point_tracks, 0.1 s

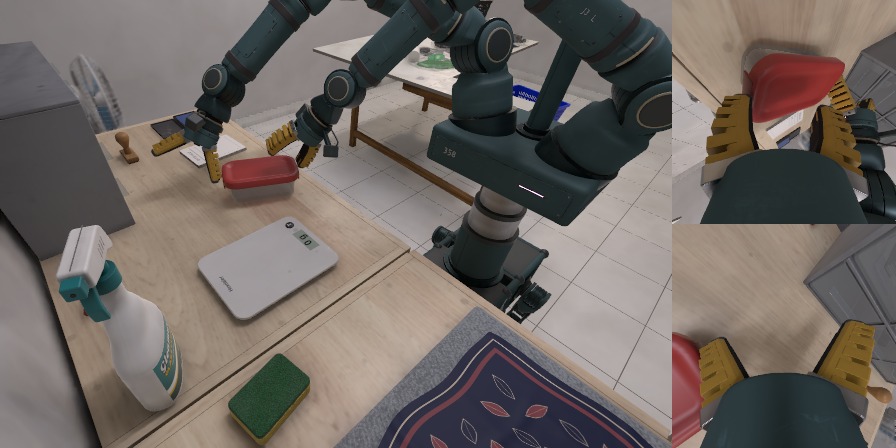R -328 -119 753, -47 88 11, -85 -41 -33, 87. L -111 -157 784, -67 57 49, -69 -21 -69, 61. Camera 502, 4 -75 -66
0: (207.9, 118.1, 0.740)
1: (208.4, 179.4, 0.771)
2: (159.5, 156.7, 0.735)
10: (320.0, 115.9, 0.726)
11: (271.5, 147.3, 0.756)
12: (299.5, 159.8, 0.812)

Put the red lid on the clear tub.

0: (204.5, 110.3, 0.728)
1: (205.5, 172.9, 0.759)
2: (155.6, 149.7, 0.724)
10: (326.8, 112.9, 0.722)
11: (274.7, 143.2, 0.747)
12: (308.0, 158.5, 0.814)
